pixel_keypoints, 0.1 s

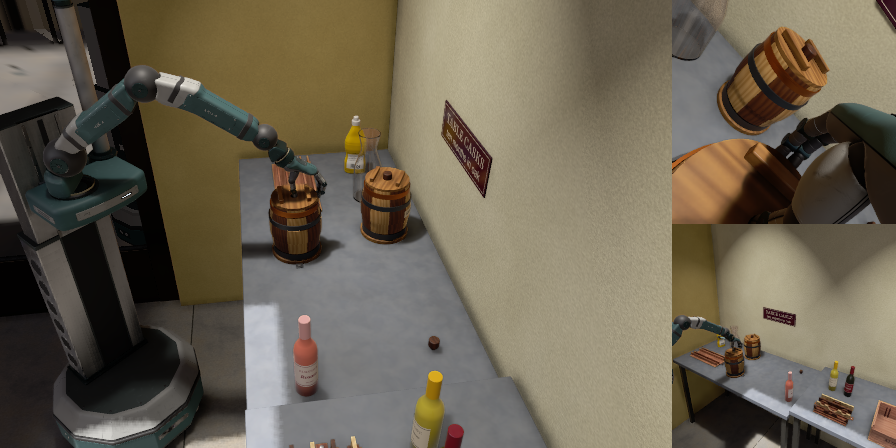R -93 -95 1767, 3 85 52, 99 -11 13, 55, tips 14 13 124, 24 83 125, 7 83 125. Base. Camera 1169, 1 -81 -58

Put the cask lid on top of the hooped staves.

R468402500456455500483452500t500498500i500502500m500502500 B500500500
